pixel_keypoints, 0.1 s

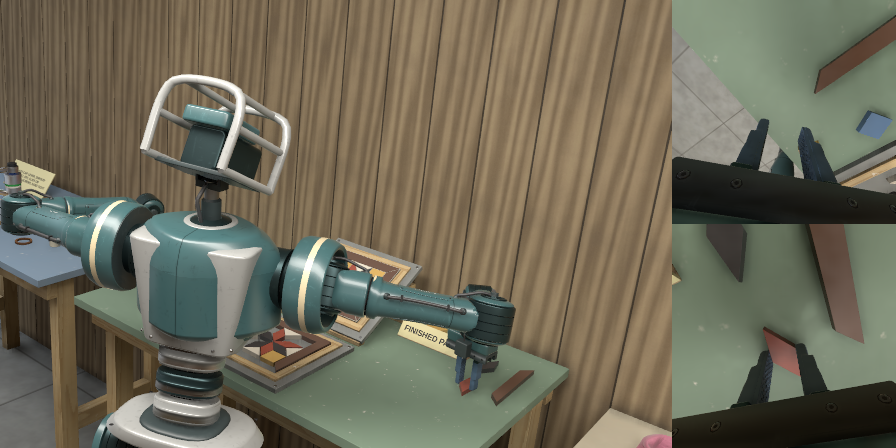R 303 364 1818, -8 95 31, 70 28 -66, 29. L -476 157 2003, -8 94 32, 100 6 6, 36. Base. Camera 923, 8 -94 -32

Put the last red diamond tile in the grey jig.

R635662500621726498636737501 L314524500 B500500500
